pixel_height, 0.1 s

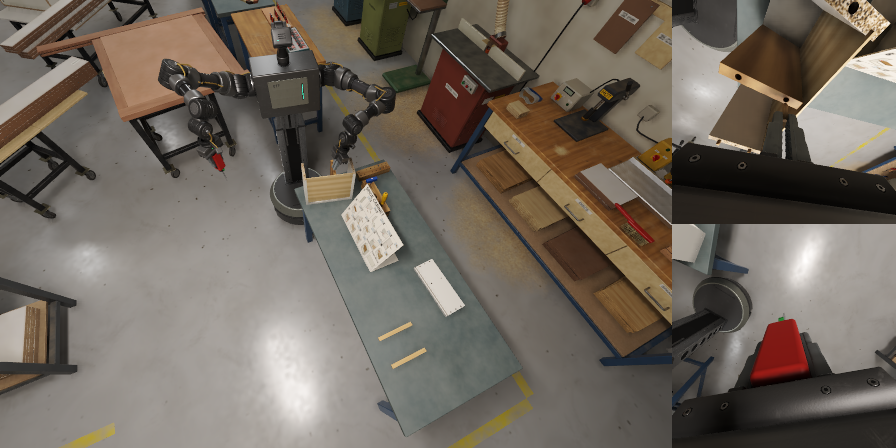R -537 1068 912, 0 100 0, -48 0 -88, 42. L 38 1268 1060, -30 94 -15, 45 0 -90, 6. Base. Camera 1575, 3 88 48, 100 -4 0

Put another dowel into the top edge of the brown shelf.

R216160508500500500490 L334167302500500500494 B500500500
